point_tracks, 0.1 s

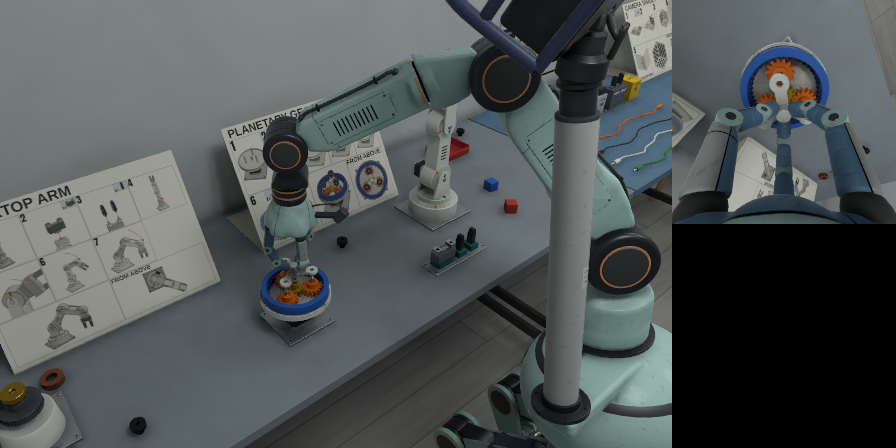R -80 77 1044, 0 82 57, -53 49 -69, 13, tips 0 -15 146, 12 7 146, -12 7 146. Base. Camera 1586, -1 -82 -58
0: (289.4, 210.9, 0.975)
1: (297.7, 259.2, 1.055)
2: (287.6, 268.5, 1.032)
3: (0.000, -0.015, 0.146)
4: (0.012, 0.007, 0.146)
5: (-0.012, 0.007, 0.146)
base: (0.000, 0.000, 0.000)

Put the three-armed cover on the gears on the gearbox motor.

0: (289.6, 212.2, 0.976)
1: (296.0, 262.0, 1.052)
2: (289.7, 267.8, 1.038)
3: (0.000, -0.005, 0.141)
4: (-0.002, -0.001, 0.138)
5: (0.002, -0.001, 0.138)
